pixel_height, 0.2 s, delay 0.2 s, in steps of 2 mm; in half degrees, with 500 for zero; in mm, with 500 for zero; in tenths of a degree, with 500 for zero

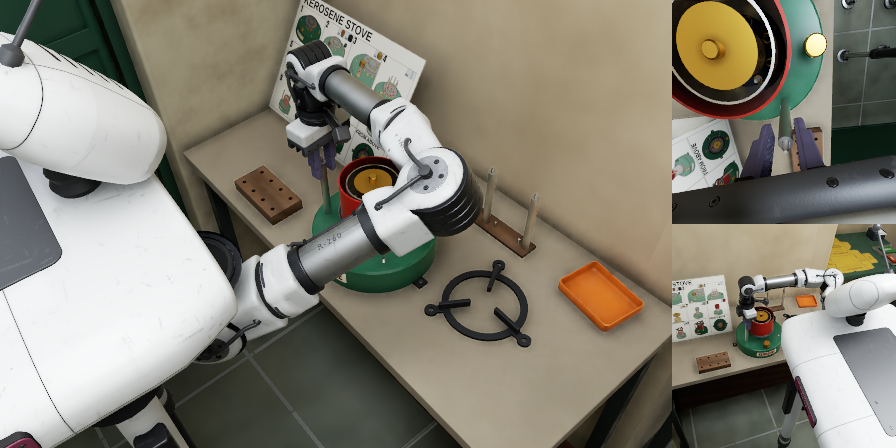R -85 789 882, 0 100 0, -71 0 -70, 24. Base. Camera 1773, -6 73 68, 100 8 0

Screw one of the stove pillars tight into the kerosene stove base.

R322166492500460500498 B500500500
